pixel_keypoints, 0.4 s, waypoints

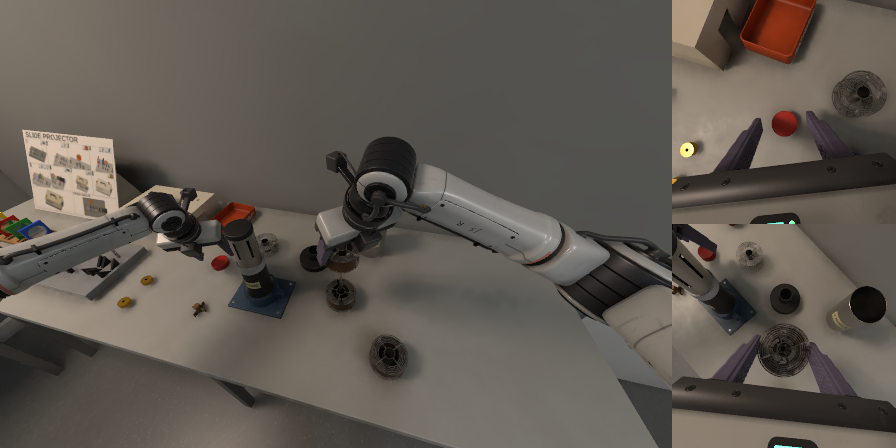R 10 60 481, -18 46 87, 90 -29 34, 78. L -355 87 661, -9 42 90, 98 -14 16, 74. Base. Head 7 41. Camera 554, 0 -75 -66

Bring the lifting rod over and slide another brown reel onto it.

R515538604485576587520554577 L361521500 B500500500
